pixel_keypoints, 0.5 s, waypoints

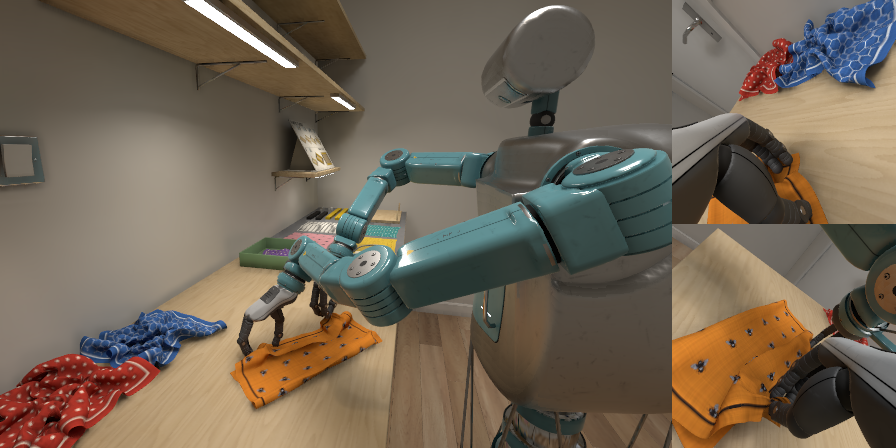R -19 219 830, -3 98 21, -65 14 -75, 0, tips 15 43 122, 21 56 124, 4 57 124. L -160 267 733, -3 98 20, 78 -10 61, 44, tips 15 -17 124, 21 -76 126, 4 -76 125. Base. Camera 1220, 1 -98 -22

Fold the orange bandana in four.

R492561500494627499489631499t501504498i500496499m500499500 L426607502439676499415689505t500497500i500502500m500501500 B500500500
